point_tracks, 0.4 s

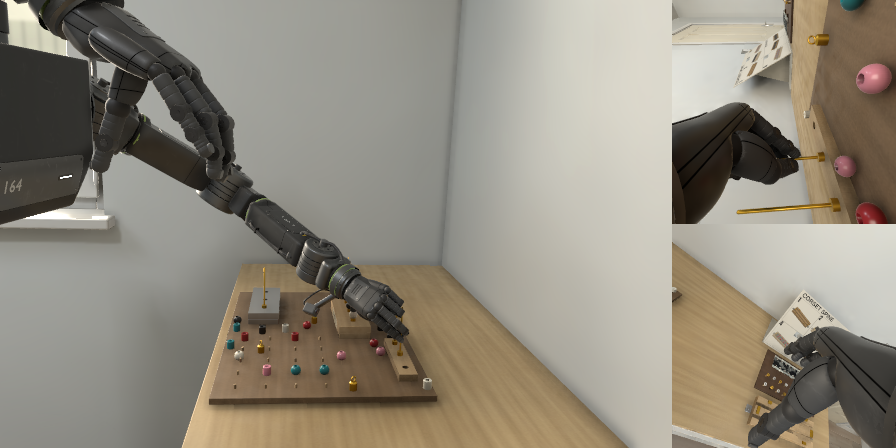R -138 -48 414, -4 98 20, 100 5 -8, 81, tips 13 -10 103, 18 89 104, 3 90 105, -11 90 102, -24 88 86. L 109 186 893, 76 64 9, -17 6 98, 0, tips 12 -33 104, 20 -43 106, 5 -45 104, -8 -34 53, -18 -33 48. Base. Camera 416, 3 -98 -20
0: (155.5, 0.5, 0.391)
1: (99.1, 159.4, 0.418)
2: (222.5, 165.0, 0.410)
3: (0.013, -0.010, 0.103)
4: (0.018, 0.089, 0.104)
5: (0.003, 0.090, 0.105)
6: (-0.011, 0.090, 0.102)
7: (-0.024, 0.088, 0.086)
10: (345.2, 287.7, 0.882)
11: (397.1, 331.3, 0.903)
12: (400.5, 333.0, 0.883)
13: (0.012, -0.033, 0.104)
14: (0.020, -0.043, 0.106)
15: (0.005, -0.045, 0.104)
16: (-0.008, -0.034, 0.053)
17: (-0.018, -0.033, 0.048)
base: (0.000, 0.000, 0.000)

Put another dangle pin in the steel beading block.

0: (155.5, 0.4, 0.391)
1: (99.0, 159.2, 0.418)
2: (222.4, 164.8, 0.410)
10: (345.5, 283.6, 0.881)
11: (397.4, 327.3, 0.902)
12: (400.8, 328.8, 0.882)
13: (0.013, -0.037, 0.103)
14: (0.020, -0.042, 0.106)
